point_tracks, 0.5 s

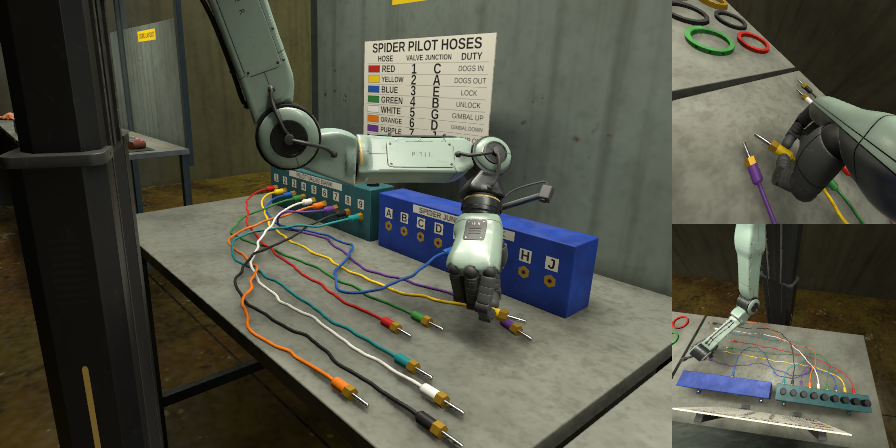R 249 148 821, 15 95 27, -48 31 -82, 3, tips 22 40 129, 24 70 131, 8 54 76, -14 51 67. Base. Camera 415, 0 -96 -29
0: (483.5, 244.8, 0.788)
1: (490.2, 311.3, 0.830)
2: (487.0, 317.7, 0.811)
3: (0.022, 0.040, 0.129)
4: (0.024, 0.070, 0.131)
5: (0.008, 0.054, 0.076)
6: (-0.014, 0.051, 0.067)
base: (0.000, 0.000, 0.000)

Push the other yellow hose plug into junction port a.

0: (455.9, 210.7, 0.825)
1: (461.6, 274.2, 0.873)
2: (461.2, 279.5, 0.855)
3: (0.024, 0.050, 0.124)
4: (0.025, 0.062, 0.127)
5: (0.008, 0.053, 0.076)
